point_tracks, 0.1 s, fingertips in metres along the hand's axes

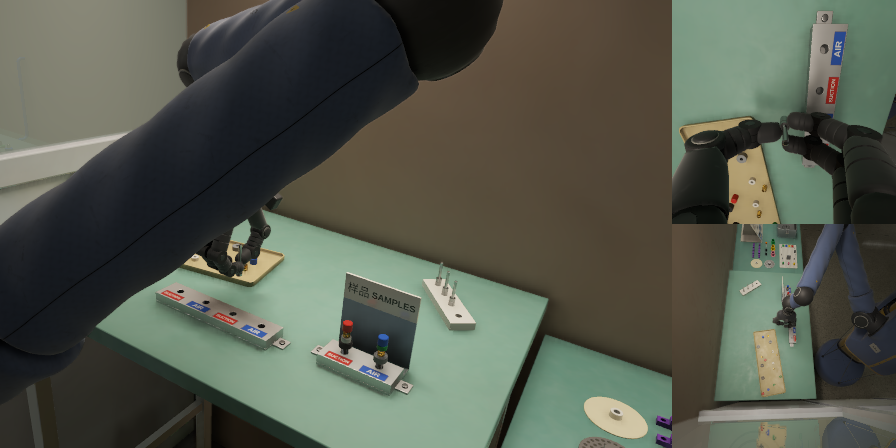R -173 74 927, -8 92 38, -54 28 -79, 2, tips 0 -14 158, 15 13 160, -15 9 159. Base. Camera 501, 9 -92 -37
0: (235.8, 201.0, 0.881)
1: (239.6, 263.5, 0.935)
2: (231.0, 267.8, 0.918)
3 thumb: (0.000, -0.014, 0.158)
4 index: (0.015, 0.013, 0.160)
5 middle: (-0.015, 0.009, 0.159)
base: (0.000, 0.000, 0.000)

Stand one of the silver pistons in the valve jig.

0: (205.5, 200.8, 0.882)
1: (209.7, 263.4, 0.936)
2: (201.4, 267.4, 0.920)
3 thumb: (0.000, -0.011, 0.157)
4 index: (0.015, 0.008, 0.158)
